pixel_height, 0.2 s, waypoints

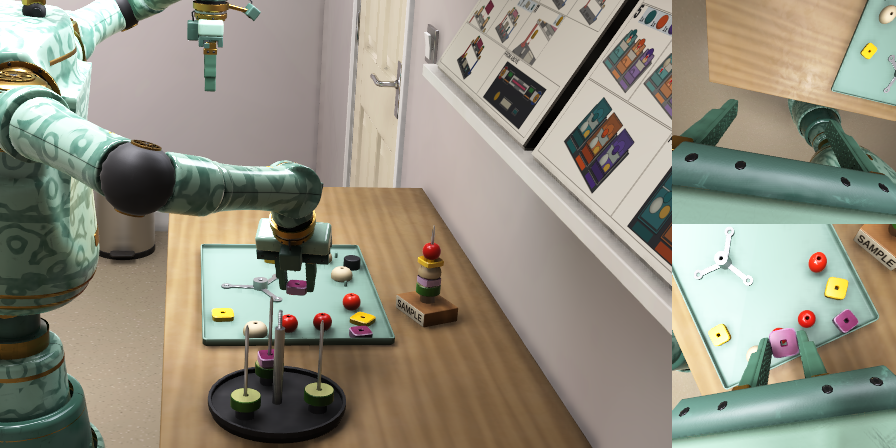R -26 672 1590, 7 89 45, 99 -2 -12, 33. L -227 468 2125, 0 100 0, 12 0 -99, 110. Base. Camera 771, 2 34 94, 100 -5 0

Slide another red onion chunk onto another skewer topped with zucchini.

R289274128500492501489 L209078302 B500500500
